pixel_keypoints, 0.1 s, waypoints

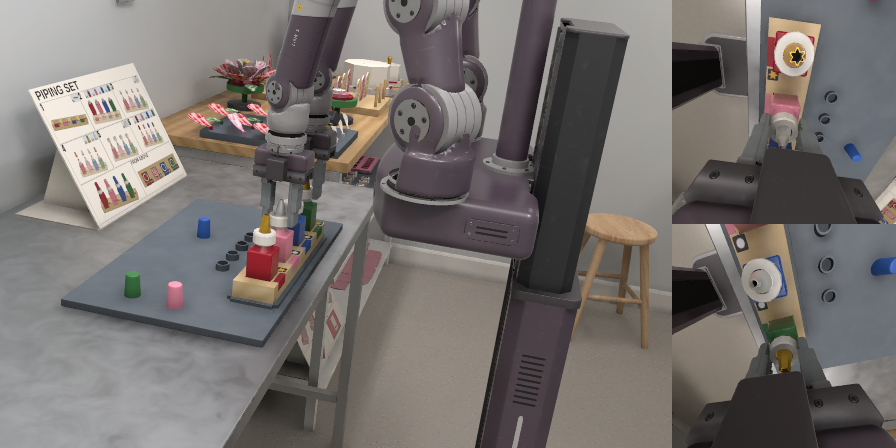R -60 -67 1514, -9 93 34, -95 -19 25, 37. L -99 -13 1357, -10 94 34, -95 -19 24, 37. Base. Camera 596, 10 -93 -35

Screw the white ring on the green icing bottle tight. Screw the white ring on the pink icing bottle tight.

R474360500472455490464442510 L449390500440480511448495489
